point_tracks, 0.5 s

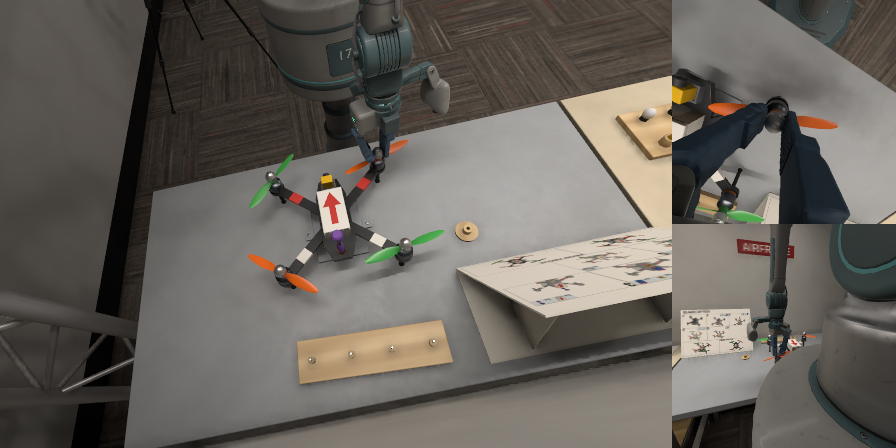R 104 -167 711, 12 44 89, 92 -39 6, 23. Base. Camera 684, -12 -45 -89
0: (381.1, 108.9, 0.605)
1: (372.3, 152.9, 0.710)
2: (389.3, 145.9, 0.713)
base: (0.000, 0.000, 0.000)

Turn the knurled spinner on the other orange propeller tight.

0: (380.3, 113.2, 0.601)
1: (376.8, 151.8, 0.710)
2: (383.4, 156.3, 0.702)
